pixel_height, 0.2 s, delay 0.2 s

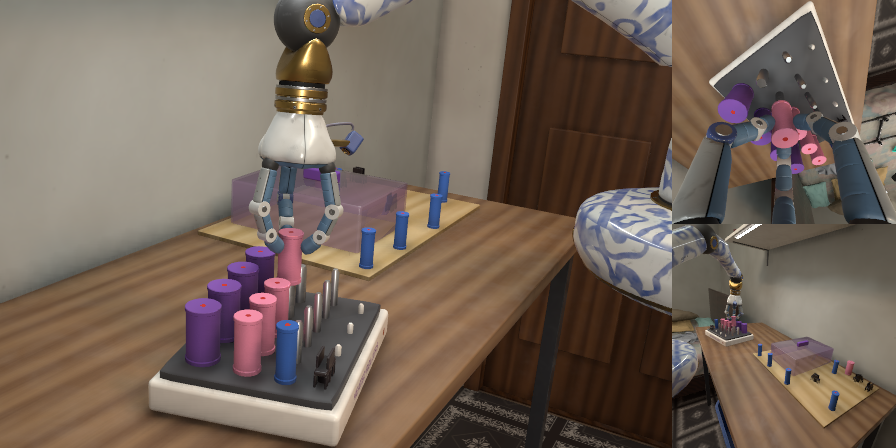R -37 299 838, -3 99 -14, 23 -13 -96, 24, tips 0 -20 146, 19 10 146, -16 9 146. Base. Camera 445, 2 31 95, 100 -6 0

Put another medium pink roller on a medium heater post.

R288269108500500500485t500511495i487491494m511493495 B500500500
